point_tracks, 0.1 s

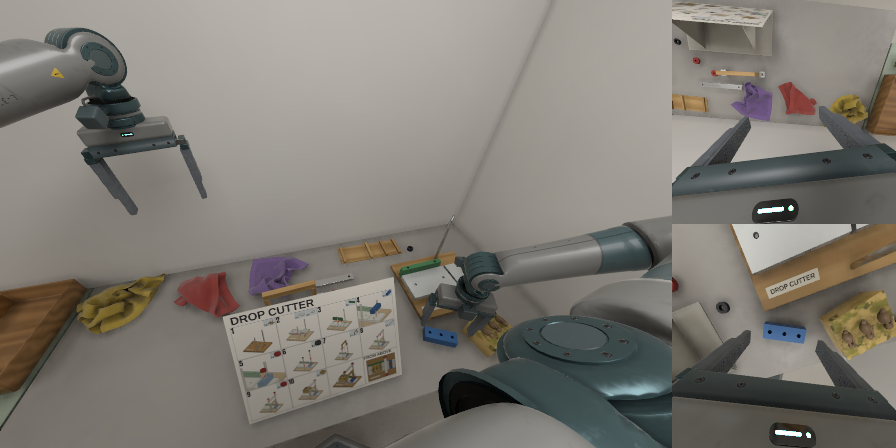R 330 303 667, 0 76 65, 97 15 -17, 122. L -380 -55 509, 0 77 64, -89 30 -35, 128. Base. Camera 1570, 0 -76 -64
0: (460.5, 303.4, 0.590)
1: (421.0, 319.4, 0.679)
2: (471.4, 330.2, 0.655)
10: (138.2, 146.5, 0.432)
11: (128.4, 207.4, 0.483)
12: (203.6, 190.6, 0.535)
base: (0.000, 0.000, 0.000)

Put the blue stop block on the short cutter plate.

0: (459.0, 306.2, 0.598)
1: (420.1, 321.6, 0.687)
2: (469.9, 332.5, 0.663)
10: (137.9, 146.5, 0.431)
11: (128.1, 207.5, 0.482)
12: (203.4, 190.6, 0.534)
